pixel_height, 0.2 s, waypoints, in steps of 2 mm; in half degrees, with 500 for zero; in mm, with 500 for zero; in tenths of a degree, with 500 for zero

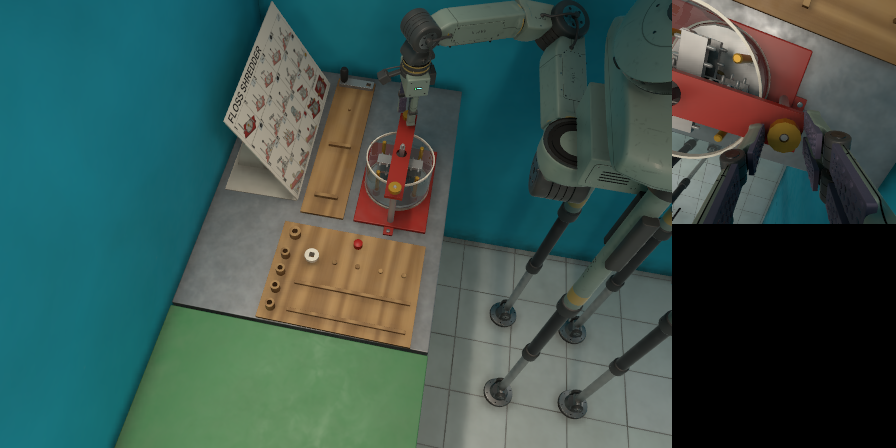R 178 1050 992, 1 100 0, -13 0 99, 36. Base. Camera 2009, 0 84 54, 100 0 0

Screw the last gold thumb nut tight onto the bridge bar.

R408112480500441500500
